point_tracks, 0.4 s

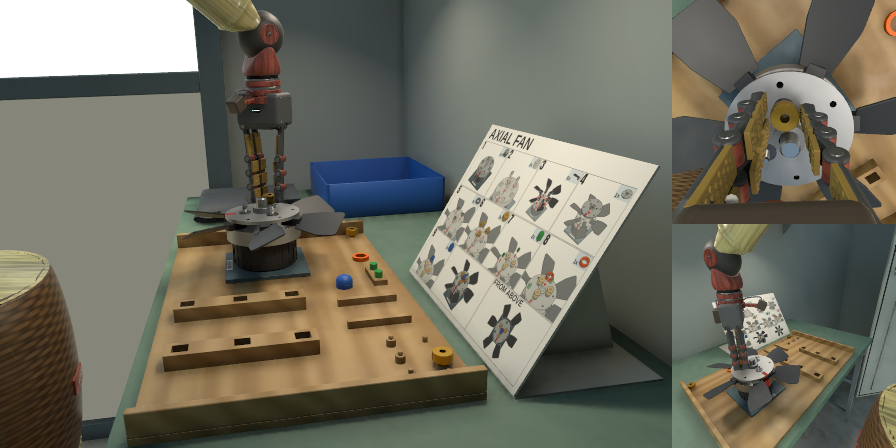R -126 -62 1087, 2 96 27, 89 10 -44, 30. Base. Camera 387, -3 -96 -28
0: (264.2, 125.1, 1.054)
1: (256.9, 188.7, 1.098)
2: (279.2, 190.7, 1.076)
base: (0.000, 0.000, 0.000)

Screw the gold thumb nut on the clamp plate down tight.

0: (262.0, 125.4, 1.048)
1: (255.0, 189.4, 1.092)
2: (276.9, 191.3, 1.070)
